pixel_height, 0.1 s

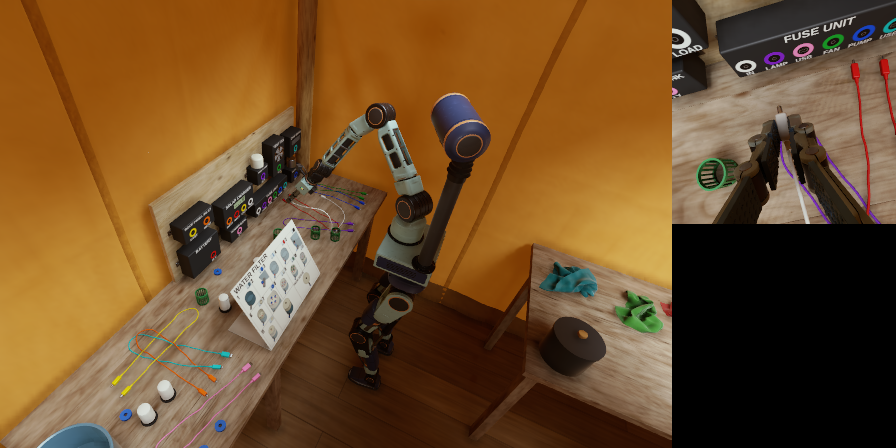R -120 1108 1397, -51 83 24, 42 0 91, 12. Base. Camera 1271, 6 67 74, 100 -9 0

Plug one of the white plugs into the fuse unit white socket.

R283207119500500501488
